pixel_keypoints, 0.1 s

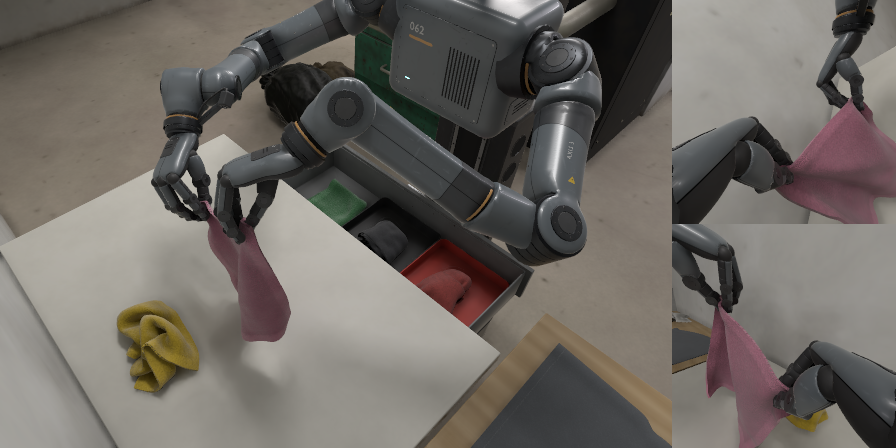R -232 -22 838, 37 86 35, -48 50 -72, 0, tips 16 38 124, 24 51 125, 6 50 125, -13 47 121. L -132 3 682, -22 88 42, 97 14 22, 0, tips 15 -39 124, 24 -51 125, 6 -51 126, -13 -48 121. Base. Camera 953, 0 -67 -74

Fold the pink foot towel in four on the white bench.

R332374487364468493356476492t505535483i498479489m500489494r500500500 L417391492413508504399507502t507465483i498520490m500513493r499500500 B500500500
